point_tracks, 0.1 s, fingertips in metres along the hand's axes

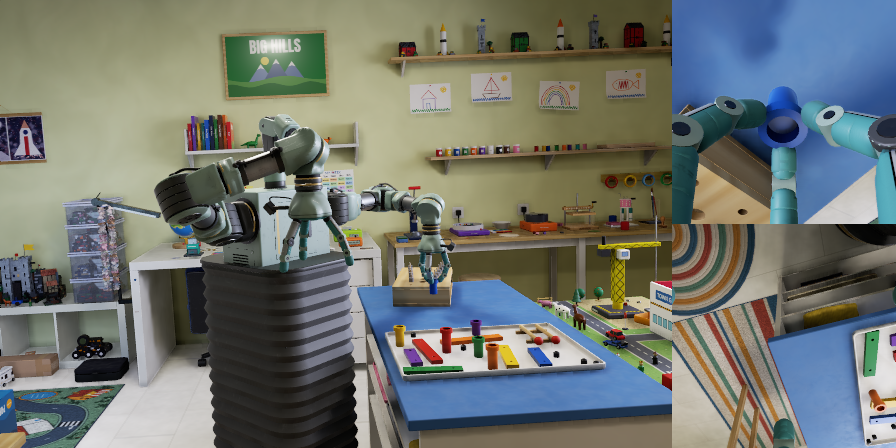R -51 77 1352, 5 99 11, 68 -11 72, 142, tips 0 -82 147, 71 41 147, -71 41 147. L 322 181 2085, 5 99 11, -40 12 -91, 27, tips 0 22 146, 19 -10 146, -19 -11 146. Base. Camera 557, -5 -99 -11
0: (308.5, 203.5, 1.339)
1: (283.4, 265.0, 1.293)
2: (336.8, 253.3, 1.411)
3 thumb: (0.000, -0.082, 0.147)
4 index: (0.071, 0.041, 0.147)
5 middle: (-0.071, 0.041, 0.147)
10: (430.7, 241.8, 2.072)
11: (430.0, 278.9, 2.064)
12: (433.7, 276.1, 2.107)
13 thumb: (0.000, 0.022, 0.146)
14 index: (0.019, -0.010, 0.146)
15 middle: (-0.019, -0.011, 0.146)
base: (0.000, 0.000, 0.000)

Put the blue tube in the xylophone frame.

0: (308.5, 203.6, 1.338)
1: (283.5, 265.2, 1.293)
2: (336.9, 253.5, 1.410)
10: (427.6, 235.9, 2.140)
11: (427.8, 271.4, 2.137)
12: (429.7, 269.6, 2.168)
13 thumb: (0.000, 0.015, 0.144)
14 index: (0.010, -0.006, 0.143)
15 middle: (-0.009, -0.005, 0.143)
